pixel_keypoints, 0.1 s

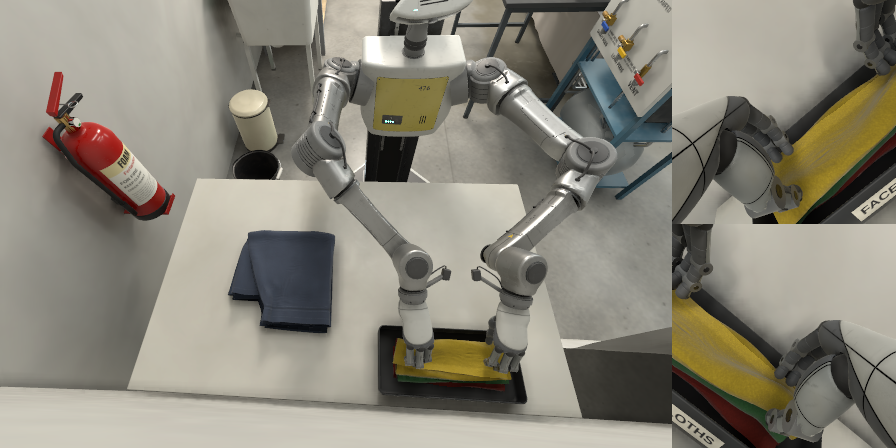R 199 306 783, 3 68 73, 5 73 -68, 36, tips 14 25 134, 25 77 135, 6 77 135, -11 77 132. L 378 310 771, 3 68 73, 19 -72 67, 36, tips 14 -25 134, 25 -77 136, 6 -76 135, -12 -77 132. Base. Camera 919, -4 -49 -87

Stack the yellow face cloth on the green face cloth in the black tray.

R587648494577666492581695498t500500500i500500500m500500500r500500500 L671654495651668499654706492t499500500i500499500m500500500r500500500 B500500500
